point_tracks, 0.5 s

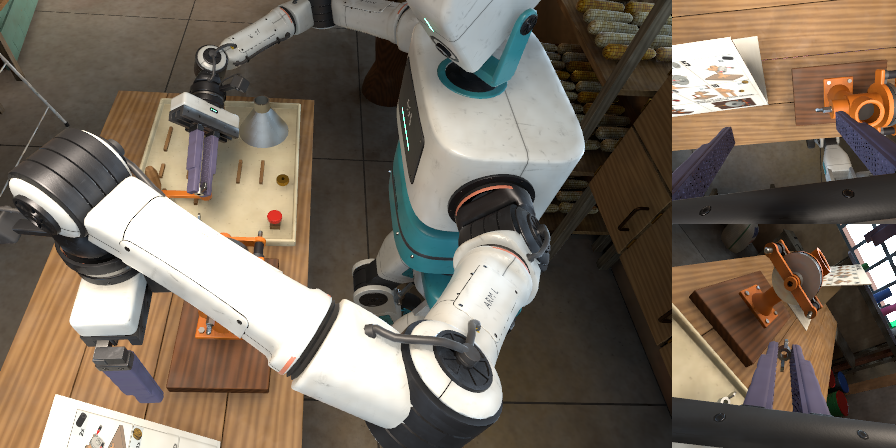R -255 -67 886, -2 97 -24, -63 -20 -75, 16. L -202 125 545, -6 60 80, -6 -80 59, 128. Base. Camera 835, 6 -59 -80
0: (203.9, 128.0, 0.915)
1: (206.5, 189.7, 0.899)
2: (190.2, 184.8, 0.872)
10: (128.7, 279.5, 0.449)
11: (168.3, 275.8, 0.589)
12: (147.4, 397.6, 0.501)
base: (0.000, 0.000, 0.000)

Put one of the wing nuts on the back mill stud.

0: (202.6, 167.8, 0.899)
1: (194.5, 221.7, 0.835)
2: (188.5, 215.1, 0.820)
10: (128.8, 279.5, 0.449)
11: (168.4, 275.8, 0.589)
12: (147.5, 397.6, 0.501)
